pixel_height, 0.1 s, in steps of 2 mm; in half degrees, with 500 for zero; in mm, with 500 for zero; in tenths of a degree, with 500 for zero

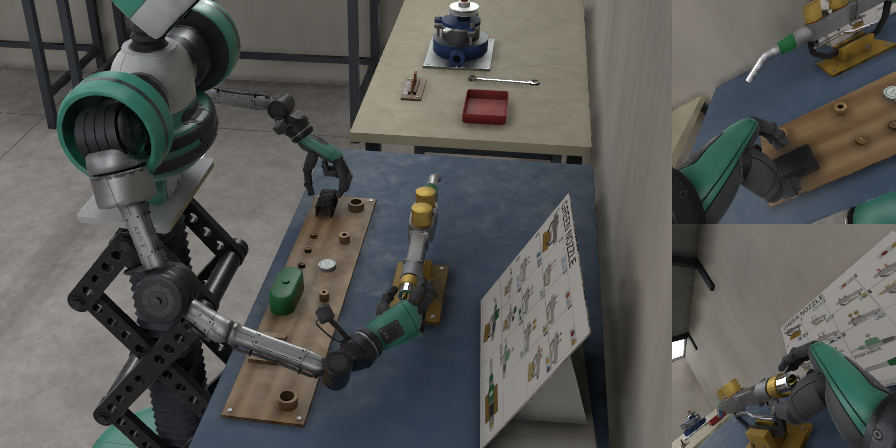R 101 1037 1438, 24 4 97, 88 -43 -21, 42, tips 15 18 124, 23 76 126, 6 76 125, -10 40 66, -22 39 60. L -59 1112 1938, -2 97 -23, -99 1 15, 52, tips 15 -13 124, 24 -80 125, 6 -80 125, -10 -40 66, -22 -40 59. Base. Camera 1969, -2 53 85, 100 3 0

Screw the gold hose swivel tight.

R406287466500500501499t500502500i500498500m500498500r500500500l501500499 L325190428t500500500i500500500m500500500r500500500l500500500 B500500500
